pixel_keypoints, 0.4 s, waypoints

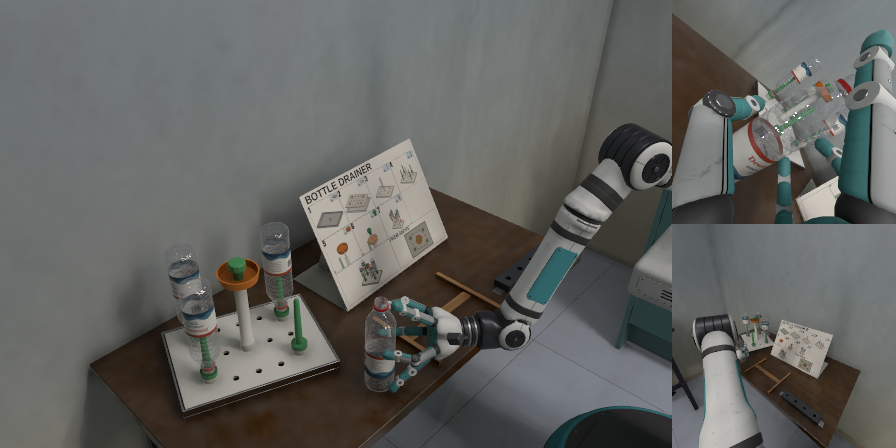R 101 226 1245, -100 6 -5, -7 -54 84, 82, tips 0 -49 147, 110 -35 132, 29 40 147, -29 40 147, -110 -36 132. Base. Camera 997, -2 -84 -54

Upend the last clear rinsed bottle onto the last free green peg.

R608661500552691504545645496t500507500i503499497m496495500r504493500l497499497 B500500500
